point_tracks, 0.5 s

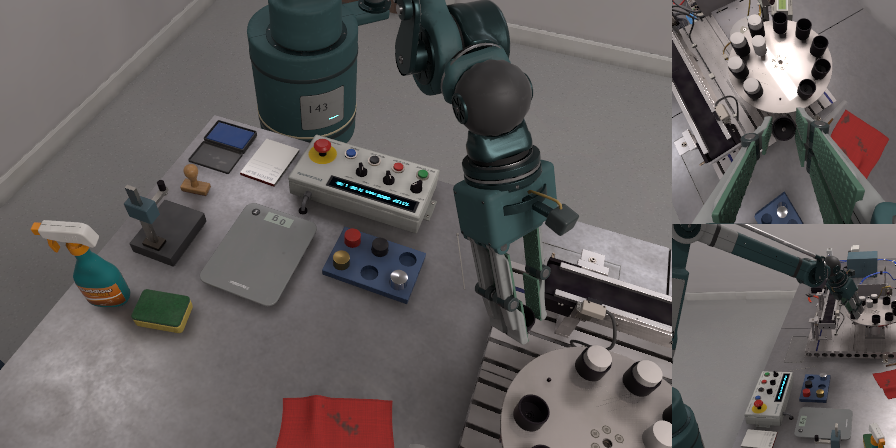R 253 119 757, 26 86 44, -84 42 -34, 40. Camera 936, 0 -62 -78
0: (509.9, 235.4, 0.704)
1: (535.9, 299.8, 0.767)
2: (504.1, 320.5, 0.747)

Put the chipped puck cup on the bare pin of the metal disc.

0: (527.8, 244.9, 0.698)
1: (544.2, 316.2, 0.752)
2: (532.8, 323.9, 0.745)
